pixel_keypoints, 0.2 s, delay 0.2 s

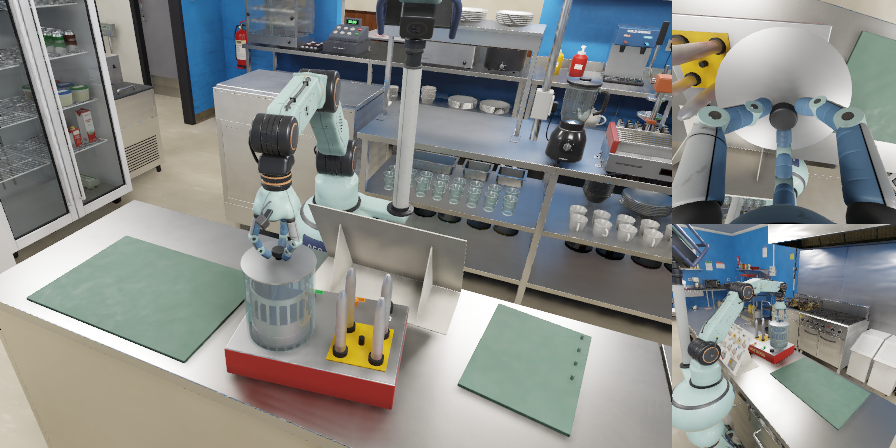R -121 55 990, -4 87 49, -76 -34 56, 29, tips 0 -23 146, 19 11 147, -19 11 146. Base. Camera 852, 3 -86 -50

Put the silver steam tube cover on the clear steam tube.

R442439491457528483430507501t500485500i514508500m487508500
